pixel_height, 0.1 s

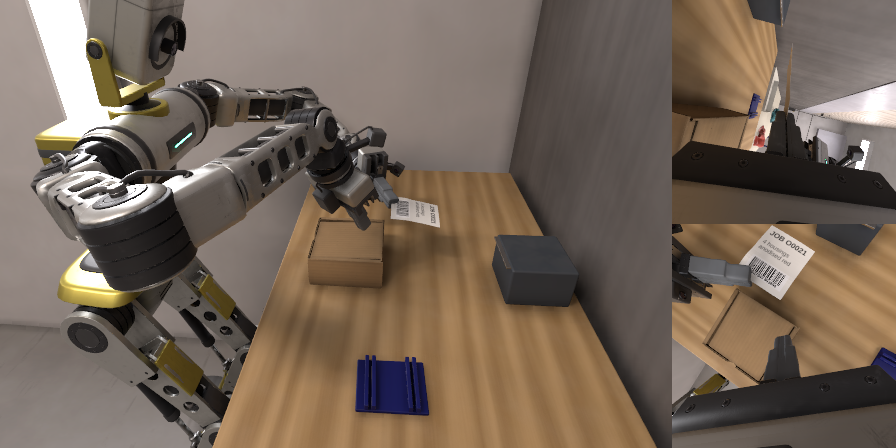R 39 388 662, 37 88 29, 62 0 -79, 0. L 99 399 758, 34 13 -93, 5 -99 -12, 0. Base. Camera 533, -1 51 86, 100 2 0

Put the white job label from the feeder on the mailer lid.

R362215147500500500500 L363201126501499500499
